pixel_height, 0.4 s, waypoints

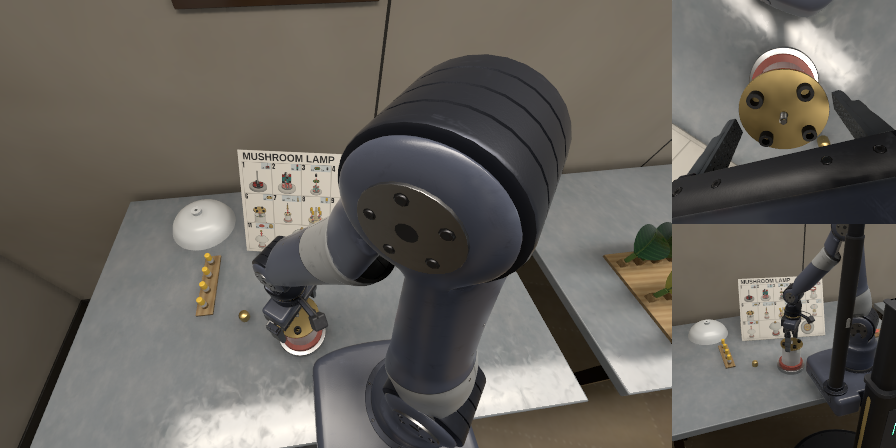R -85 618 222, 0 100 0, -51 0 -86, 104. Base. Head -7 53. Camera 750, 0 80 60, 100 0 0

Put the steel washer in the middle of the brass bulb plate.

R308292168500500500500 B500500500
